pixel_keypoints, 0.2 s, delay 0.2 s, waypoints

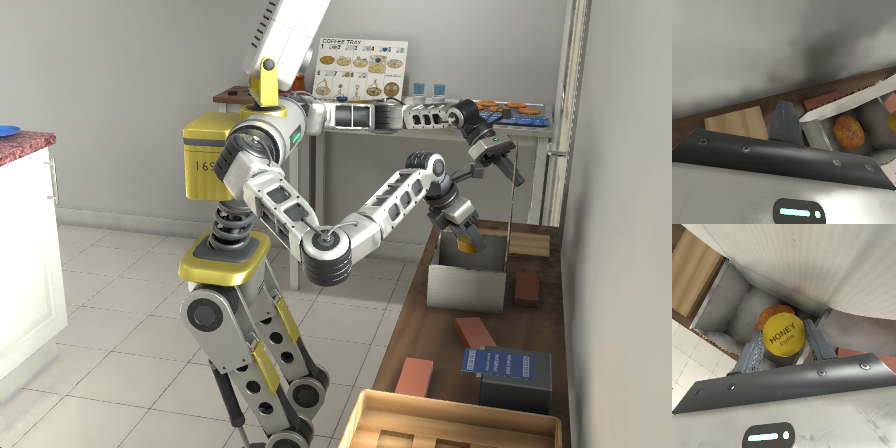R 277 33 1630, 50 68 53, 45 32 -83, 54. L 424 -102 1842, 57 78 -27, -67 25 -70, 0. Base. Camera 732, 2 -94 -35

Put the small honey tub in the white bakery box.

R624451529628500532654512543 L648376500676435499683432501 B500500500
